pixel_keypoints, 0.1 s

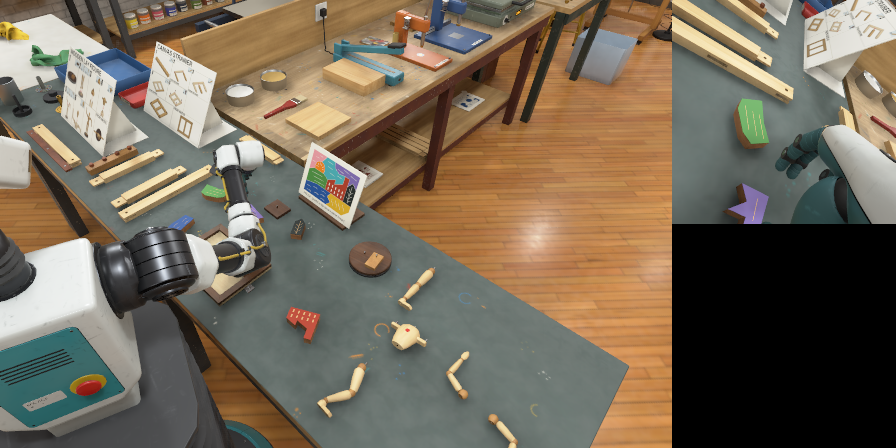R -308 -113 1394, -1 70 71, -54 -60 59, 51, tips 15 14 124, 23 79 126, 7 80 126, -10 40 67, -22 39 60. Base. Camera 1887, 0 -71 -71

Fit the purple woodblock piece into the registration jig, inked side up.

R399401503409454505401438501t500499500i500499500m500499500r500500500l500500500 B500500500
